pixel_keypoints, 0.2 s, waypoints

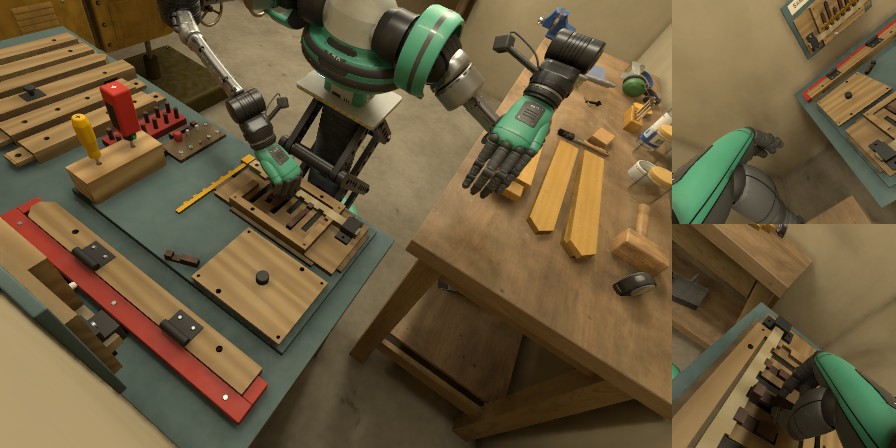R -128 -78 855, -19 61 77, 82 53 -21, 2, tips 15 36 124, 16 60 125, 7 45 63, -10 43 56, -22 42 51. L 266 -103 642, -21 60 77, 54 -58 61, 96, tips 15 12 123, 21 -106 124, 4 -106 125, -13 -107 122, -28 -104 102. Base. Camera 1515, 21 -61 -77

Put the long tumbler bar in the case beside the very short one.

R451398498445450497449454499t501510497i501490497m500499500r500500500l501499500 L683333500 B500500500
